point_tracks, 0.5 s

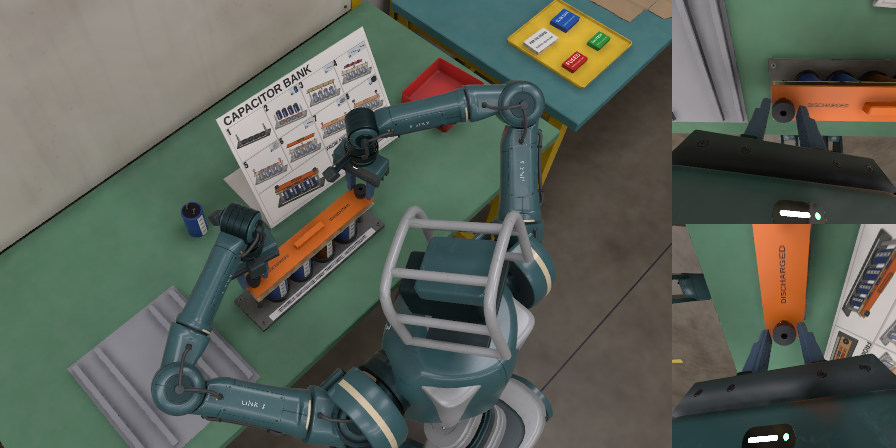R 54 -77 1514, 2 53 85, -83 -47 31, 37. L -168 108 1404, 0 53 85, 85 -45 28, 37. Base. Camera 1394, -1 -52 -85
0: (360.2, 154.3, 1.412)
1: (370.6, 193.6, 1.505)
2: (348.9, 182.0, 1.523)
10: (245.5, 246.7, 1.303)
11: (264.5, 269.8, 1.412)
12: (239.8, 282.8, 1.397)
base: (0.000, 0.000, 0.000)

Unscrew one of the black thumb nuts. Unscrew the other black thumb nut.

0: (360.2, 154.5, 1.412)
1: (361.8, 191.2, 1.509)
2: (357.6, 184.4, 1.519)
10: (245.3, 246.8, 1.304)
11: (257.2, 276.3, 1.405)
12: (247.4, 276.6, 1.405)
